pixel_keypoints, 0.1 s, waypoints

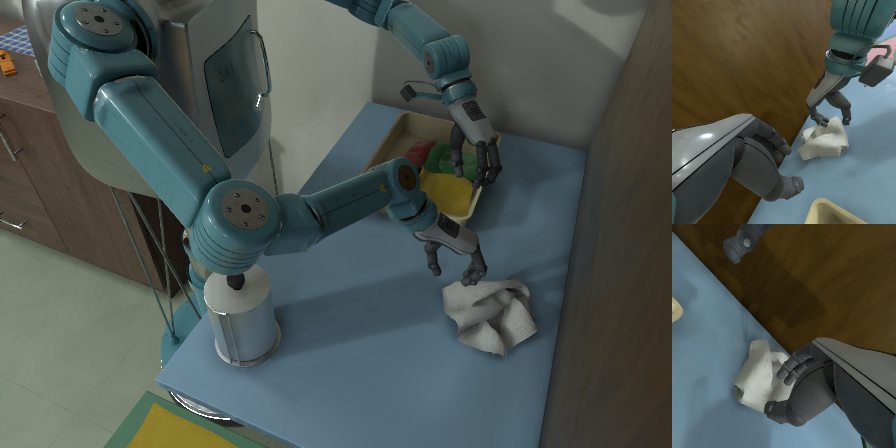R 205 85 914, 8 73 67, 95 15 -28, 36, tips 15 21 124, 21 72 125, 4 72 125. L 249 -89 965, 4 85 52, -51 -43 74, 36, tips 15 -21 124, 21 -72 126, 4 -73 126. Base. Camera 1582, 0 -72 -70

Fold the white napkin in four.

R615491534597560531624568532t500500500i500500500m500500500 L638335500622419498641434502t500500500i500501500m500501500 B500500500
